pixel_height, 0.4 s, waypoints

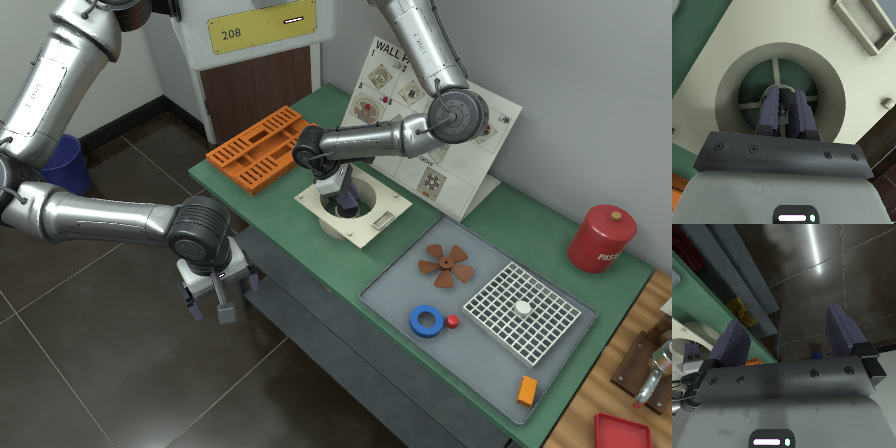R -191 731 443, 3 100 -1, -84 2 -54, 94. L 38 887 801, 51 85 -12, -24 0 -97, 16. Base. Camera 958, 0 77 63, 100 0 0

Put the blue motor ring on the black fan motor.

R222292228 L350195083500500500505 B500500500
